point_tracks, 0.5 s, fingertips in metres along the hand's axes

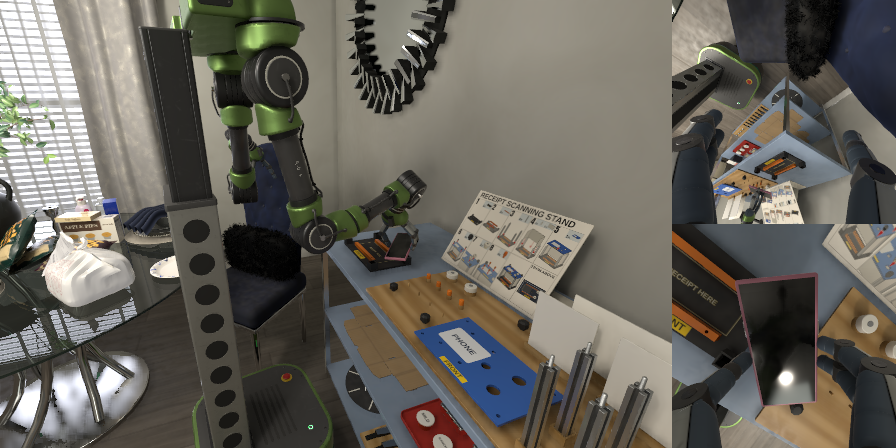R 225 69 1146, 26 84 48, 87 2 -50, 69, tips 0 -43 145, 12 43 147, -12 43 147. L -346 -216 1565, 29 94 15, 56 -29 78, 126, tips 0 75 145, 12 -74 147, -12 -74 147. Base. Camera 582, -2 -94 -34
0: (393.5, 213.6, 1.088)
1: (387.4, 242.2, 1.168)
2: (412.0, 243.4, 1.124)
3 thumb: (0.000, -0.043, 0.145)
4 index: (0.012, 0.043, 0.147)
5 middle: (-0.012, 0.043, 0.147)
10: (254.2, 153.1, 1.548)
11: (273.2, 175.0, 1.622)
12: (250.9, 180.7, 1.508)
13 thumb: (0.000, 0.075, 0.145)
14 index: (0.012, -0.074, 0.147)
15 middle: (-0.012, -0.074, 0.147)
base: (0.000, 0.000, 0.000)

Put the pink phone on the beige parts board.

0: (397.0, 230.7, 0.991)
1: (389.1, 261.7, 1.063)
2: (403.4, 271.2, 1.000)
3 thumb: (0.000, -0.031, 0.144)
4 index: (0.012, 0.034, 0.147)
5 middle: (-0.012, 0.034, 0.147)
10: (254.2, 153.1, 1.547)
11: (273.2, 175.0, 1.622)
12: (250.9, 180.7, 1.508)
